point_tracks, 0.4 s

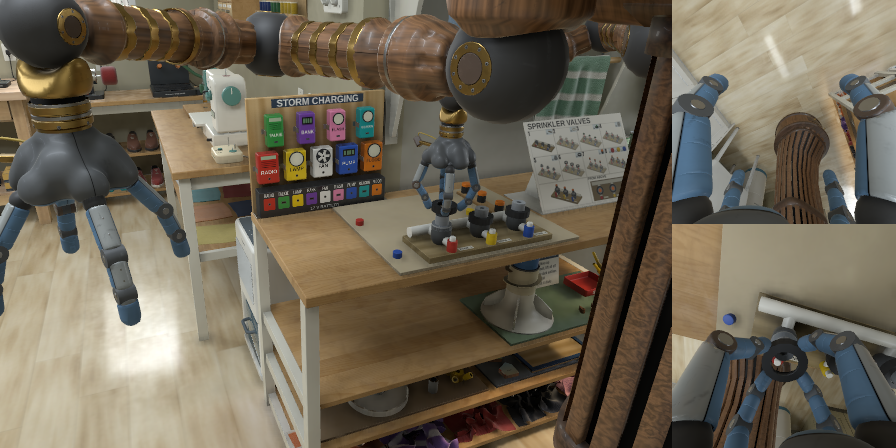R 283 -54 1340, -1 91 41, 99 6 -11, 60, tips 0 -39 179, 40 0 178, 0 41 179, -39 0 179. L -294 59 629, 0 91 41, -65 -31 69, 195, tips 0 110 179, 110 0 179, 0 -110 179, -110 0 179. Camera 639, 0 -91 -41
0: (447.7, 158.1, 1.291)
1: (427.9, 201.7, 1.344)
2: (458.8, 203.2, 1.336)
3: (0.000, -0.039, 0.179)
4: (0.040, 0.000, 0.178)
5: (0.000, 0.041, 0.179)
6: (-0.039, 0.000, 0.179)
10: (75.1, 178.3, 0.581)
11: (69.6, 241.9, 0.704)
12: (127.7, 308.3, 0.555)
13: (0.000, 0.110, 0.179)
14: (0.110, 0.000, 0.179)
15: (0.000, -0.110, 0.179)
16: (-0.110, 0.000, 0.179)

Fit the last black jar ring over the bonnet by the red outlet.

0: (445.7, 166.5, 1.302)
1: (428.9, 209.6, 1.354)
2: (454.0, 210.9, 1.347)
3: (0.000, -0.029, 0.175)
4: (0.026, -0.001, 0.174)
5: (-0.002, 0.026, 0.174)
6: (-0.024, 0.000, 0.173)
10: (75.1, 178.4, 0.581)
11: (69.5, 242.0, 0.704)
12: (127.7, 308.4, 0.555)
